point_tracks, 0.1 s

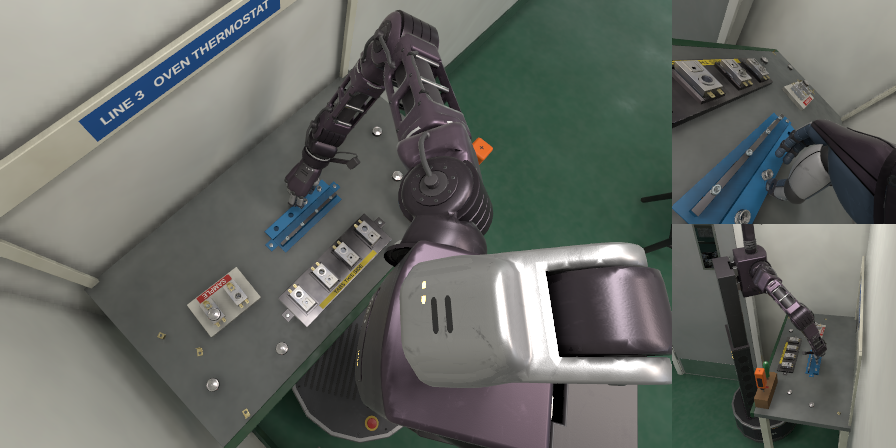R -75 -66 1027, -7 32 95, -63 72 -29, 27, tips 13 20 104, 20 59 106, 5 59 105, -9 34 55, -18 33 50. Base. Camera 1824, 6 -32 -95
0: (303.9, 175.0, 0.913)
1: (310.3, 189.2, 1.033)
2: (298.0, 202.6, 1.020)
3: (0.013, 0.020, 0.104)
4: (0.020, 0.059, 0.106)
5: (0.005, 0.059, 0.105)
6: (-0.009, 0.034, 0.055)
7: (-0.018, 0.033, 0.050)
base: (0.000, 0.000, 0.000)

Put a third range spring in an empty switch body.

0: (303.9, 175.4, 0.914)
1: (310.3, 189.5, 1.034)
2: (298.0, 202.9, 1.021)
3: (0.013, 0.019, 0.105)
7: (-0.017, 0.033, 0.050)
